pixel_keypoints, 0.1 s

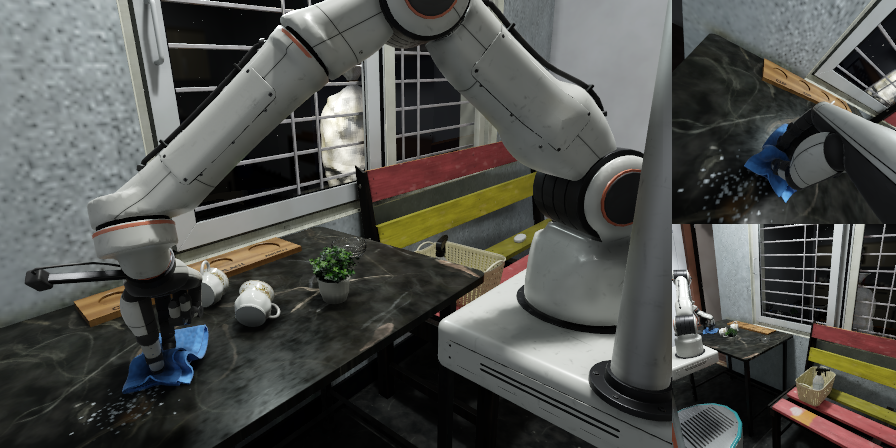R -283 214 679, 5 96 29, -31 -26 91, 4, tips 26 55 175, 34 82 178, 8 78 176, -14 61 80, -31 59 72. Base. Camera 716, -6 -95 -29

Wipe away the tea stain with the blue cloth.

R314602506328707509329697503t498526490i497484494m500489495r500500500l501500501 B500500500
